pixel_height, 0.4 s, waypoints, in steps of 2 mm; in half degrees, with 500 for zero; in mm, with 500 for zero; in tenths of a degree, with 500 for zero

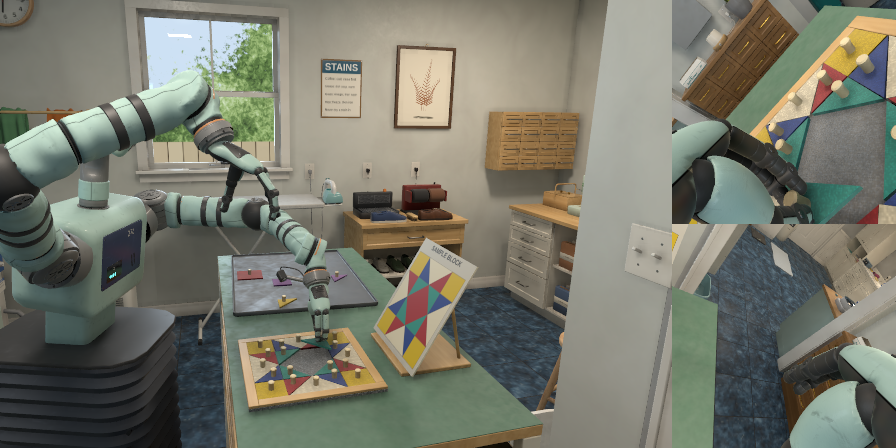R -142 160 775, 0 100 0, 91 0 -41, 81, tips 13 -10 103, 18 89 104, 3 90 105. L -32 505 1016, 4 100 -5, -31 6 95, 6, tips 13 -29 104, 20 -47 105, 6 -47 105. Base. Camera 1447, 0 23 97, 100 -1 0

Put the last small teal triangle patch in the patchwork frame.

R248209643500500500500t500500500 L319343460499502500497t500498500i501501499m500501499 B500500500
